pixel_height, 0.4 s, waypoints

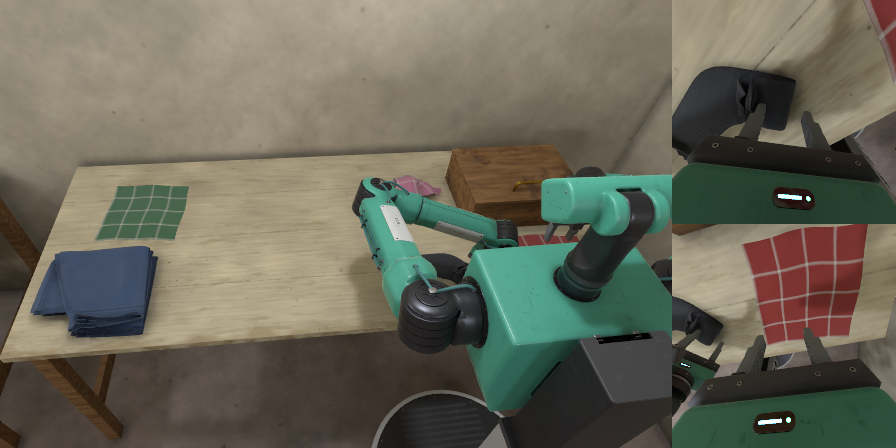R 689 998 884, 0 100 0, 100 0 8, 56. L 474 1130 826, -6 100 7, 68 9 -73, 53. Base. Camera 1169, 3 74 67, 100 -3 0

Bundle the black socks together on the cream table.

R558235171 L475281016500500500500
